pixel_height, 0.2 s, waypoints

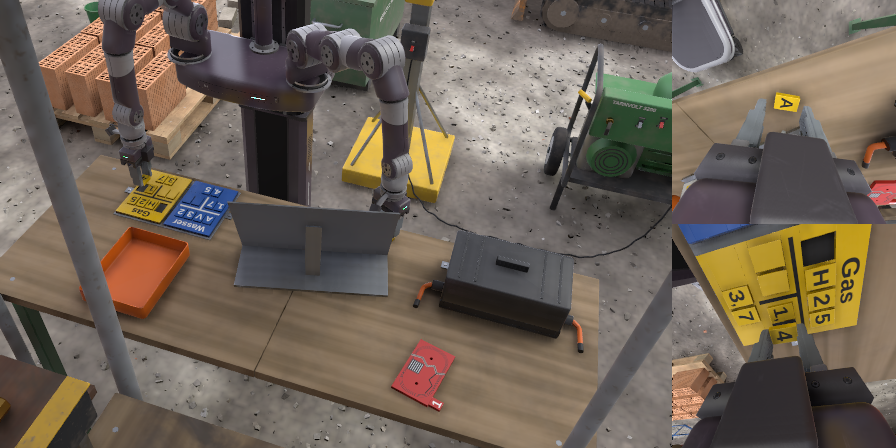R -511 1215 1436, 1 100 1, -34 1 -94, 37. L 201 1227 1272, -1 100 1, 70 1 -71, 50. Base. Camera 1270, 3 69 72, 100 -5 0

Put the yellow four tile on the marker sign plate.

R139178047500497500489 L386226043 B500500500
